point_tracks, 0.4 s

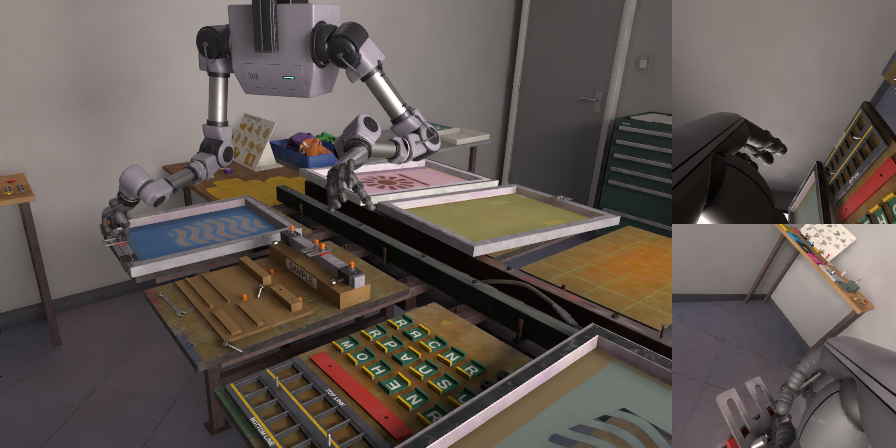R -675 42 1626, 1 93 37, -87 -17 46, 0, tips 13 35 109, 22 55 111, 5 45 62, -12 43 56, -28 40 51. L 38 -42 1163, 29 91 -30, 71 0 70, 96, tips 15 12 123, 26 -105 124, 5 -106 125, -16 -106 122, -40 -102 103. Base. Camera 668, 0 -93 -36
0: (110.7, 199.8, 1.582)
1: (119.4, 237.0, 1.621)
2: (115.0, 235.8, 1.630)
3: (0.013, 0.035, 0.109)
4: (0.022, 0.055, 0.111)
5: (0.005, 0.045, 0.062)
6: (-0.012, 0.043, 0.056)
7: (-0.028, 0.040, 0.051)
10: (336.1, 157.1, 1.199)
11: (369.5, 204.8, 1.203)
12: (333.3, 203.5, 1.122)
13: (0.015, 0.012, 0.123)
14: (0.026, -0.105, 0.124)
15: (0.005, -0.106, 0.125)
16: (-0.016, -0.106, 0.122)
17: (-0.040, -0.102, 0.103)
base: (0.000, 0.000, 0.000)

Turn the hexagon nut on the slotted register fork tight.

0: (110.2, 200.2, 1.582)
1: (121.9, 236.0, 1.632)
2: (111.6, 237.5, 1.622)
3: (0.013, 0.028, 0.109)
4: (0.023, 0.063, 0.110)
7: (-0.028, 0.041, 0.051)
10: (336.2, 157.2, 1.200)
11: (369.6, 204.8, 1.204)
12: (333.5, 203.6, 1.123)
